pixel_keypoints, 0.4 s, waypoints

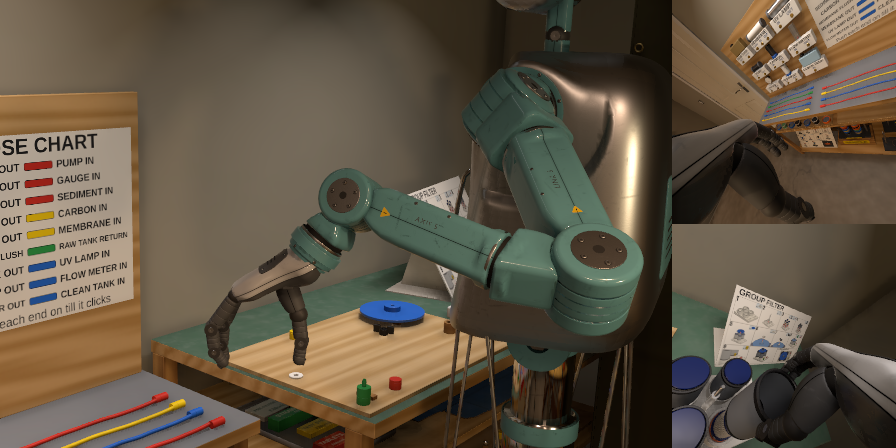R 480 -78 2106, -4 98 20, -23 -20 95, 69, tips 15 5 124, 24 88 125, 7 89 125. L -91 159 1063, -3 98 20, 100 2 8, 77, tips 15 -1 124, 24 -93 126, 7 -93 126. Base. Camera 658, 3 -98 -21

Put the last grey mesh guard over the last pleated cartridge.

R698425507700502511687492504t501511500i498494500m500495499 L427550500462693500387692500t500500500i500499500m500500500
